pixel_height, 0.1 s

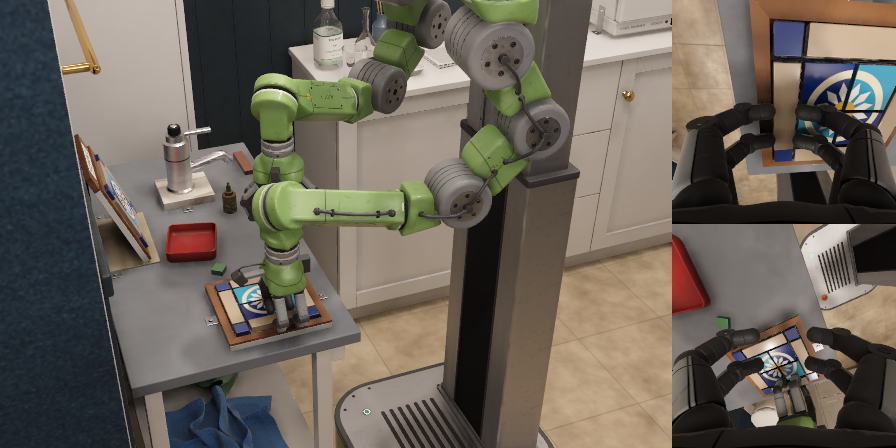R -112 930 1460, 0 100 0, 100 0 -7, 46, tips 18 -31 131, 18 31 131, -18 31 131, -18 -31 130. L -103 1028 1282, -3 100 9, -36 -9 93, 19, tips 18 18 130, 18 -16 130, -18 -17 130, -18 18 130. Base. Camera 1049, 0 54 84, 100 1 0

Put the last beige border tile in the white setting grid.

Rt500500500i500500500m500500500r500500500 L282319020500500500485t500489493i500517490m500517490r500480488 B500500500
